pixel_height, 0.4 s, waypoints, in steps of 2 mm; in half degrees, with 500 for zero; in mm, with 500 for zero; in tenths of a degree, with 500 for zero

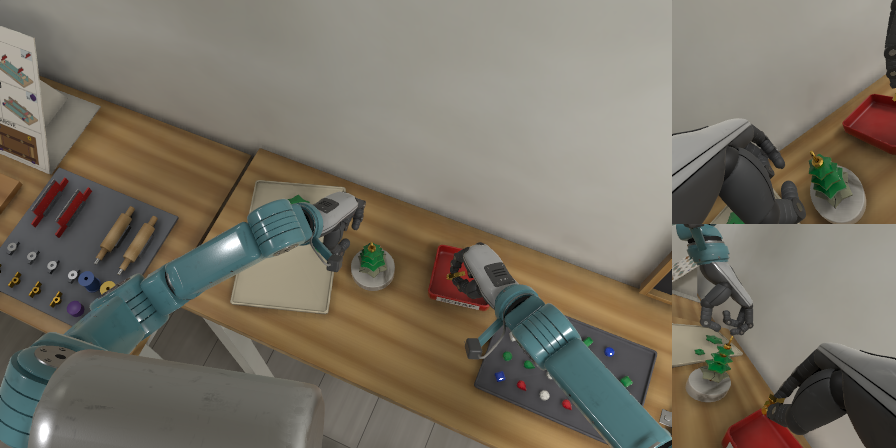R 128 1018 409, -31 91 28, -17 -34 92, 0, tips 16 37 124, 17 54 125, 6 45 63. L -45 1035 489, 19 98 -8, -46 2 -89, 10, tips 17 -29 106, 18 -65 107, 7 -43 74. Base. Camera 2038, -6 89 44, 100 7 0

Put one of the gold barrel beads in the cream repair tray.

R456273510500500500501t501509497i501491496m500500500 L353237504500500500501t500500501i500500500m500500501
